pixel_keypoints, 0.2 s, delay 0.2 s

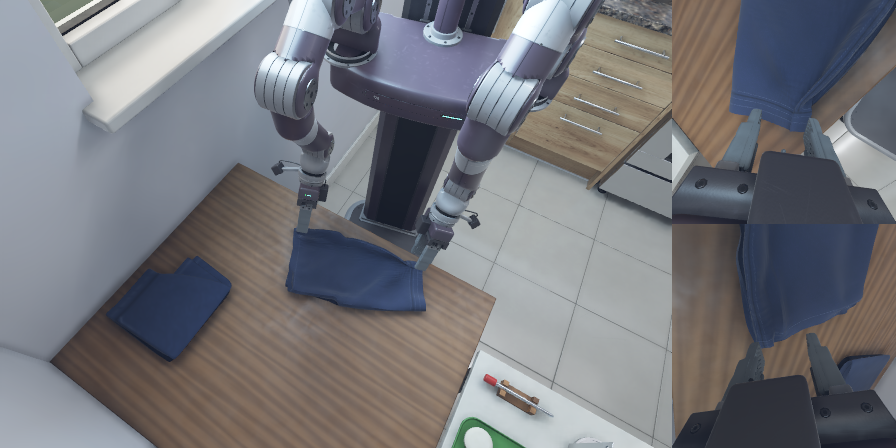R -85 -7 1029, -19 82 54, -3 55 -84, 50. L 212 85 984, -30 78 56, 0 -58 81, 50. Base. Camera 957, 3 -51 -86

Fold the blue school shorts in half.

R478424460476473470469498463 L616483456593526467599557459 B500500500
